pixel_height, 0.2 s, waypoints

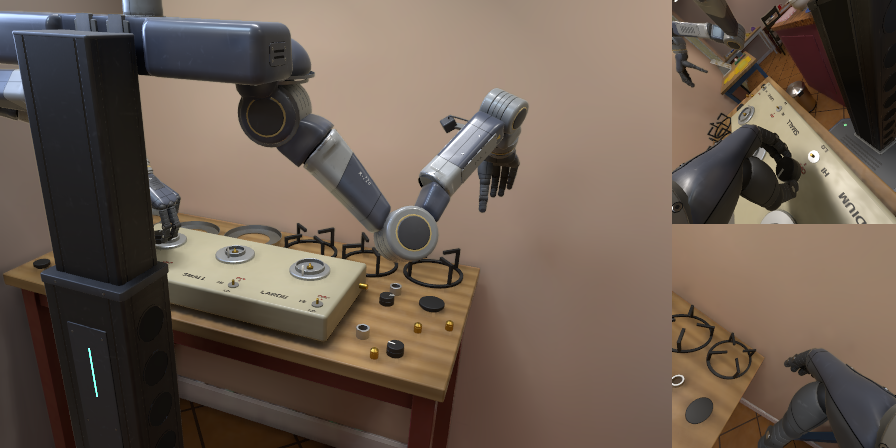R 337 362 1078, 0 100 0, 36 0 93, 96, tips 15 -12 123, 21 106 124, 4 106 125, -13 107 122, -28 104 102. L -398 494 1133, 0 100 0, -89 0 46, 29, tips 16 -25 124, 24 -69 125, 6 -69 125, -10 -43 56, -22 -42 51. Base. Camera 637, 1 37 93, 100 -3 0

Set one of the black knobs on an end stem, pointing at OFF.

R485198273 L155240143499530500486t502483496i499508498m500508497r500500500l500500500 B500500500
